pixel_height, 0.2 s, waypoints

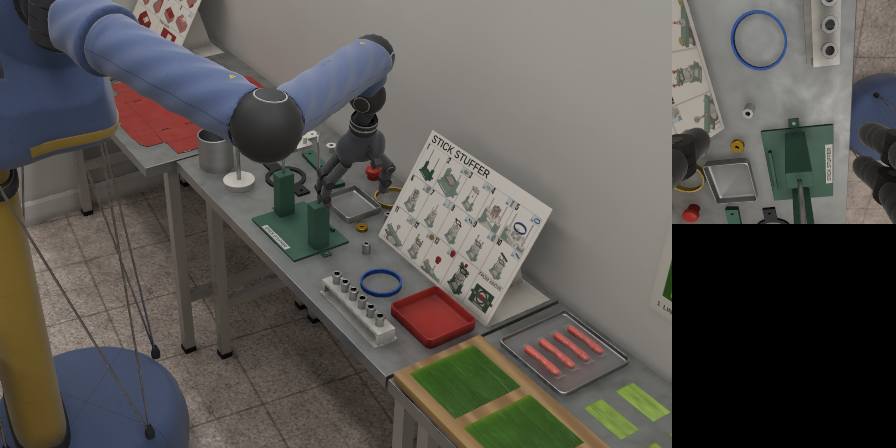R 52 1097 1772, -8 98 17, -92 -1 -38, 121, tips 0 -73 177, 15 71 178, -15 71 178. Base. Camera 1330, 1 56 83, 100 -1 0

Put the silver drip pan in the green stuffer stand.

R356189234498495498501t500500500i500500500m500500500 B500500500
